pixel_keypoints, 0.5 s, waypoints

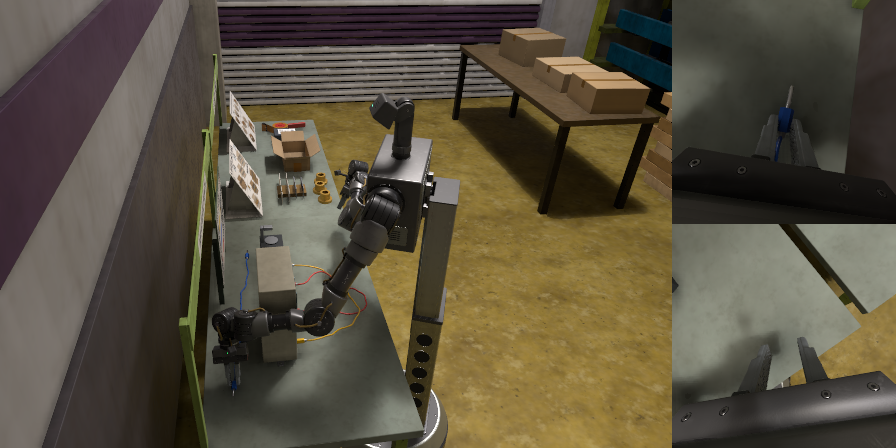R 24 -92 2562, -37 78 51, 29 -42 86, 36. L -337 519 1775, 8 99 13, -99 9 -6, 17. Base. Camera 1429, 2 -84 -54

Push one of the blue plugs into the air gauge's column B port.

R514439500 L406625427392681416400683420 B500500500
